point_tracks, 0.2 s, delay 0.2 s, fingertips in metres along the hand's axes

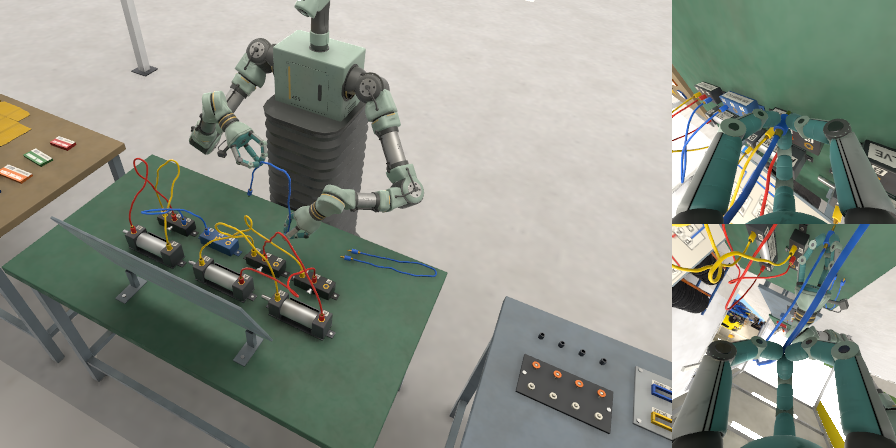R -230 -182 1427, 61 79 -7, 68 -48 55, 2, tips 0 -10 133, 8 6 133, -6 5 132. L -160 35 1558, -65 47 60, 76 43 49, 9, tips 0 11 144, 12 -6 146, -12 -6 146. Base. Camera 1234, 6 -70 -71
0: (236.6, 133.2, 1.436)
1: (257.1, 165.1, 1.421)
2: (262.7, 162.1, 1.434)
3 thumb: (0.000, -0.010, 0.133)
4 index: (0.008, 0.006, 0.133)
5 middle: (-0.006, 0.005, 0.132)
10: (309.1, 216.6, 1.485)
11: (290.6, 235.4, 1.565)
12: (283.5, 231.8, 1.551)
13 thumb: (0.000, 0.011, 0.144)
14 index: (0.012, -0.006, 0.146)
15 middle: (-0.012, -0.006, 0.146)
base: (0.000, 0.000, 0.000)

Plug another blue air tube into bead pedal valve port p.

0: (230.7, 133.4, 1.458)
1: (249.6, 162.8, 1.427)
2: (255.1, 160.3, 1.437)
3 thumb: (0.000, -0.005, 0.130)
4 index: (0.003, 0.002, 0.129)
5 middle: (-0.002, 0.001, 0.129)
10: (291.2, 223.6, 1.430)
11: (282.8, 250.1, 1.510)
12: (271.2, 249.7, 1.486)
13 thumb: (0.000, -0.011, 0.130)
14 index: (-0.022, 0.008, 0.120)
15 middle: (0.021, 0.011, 0.119)
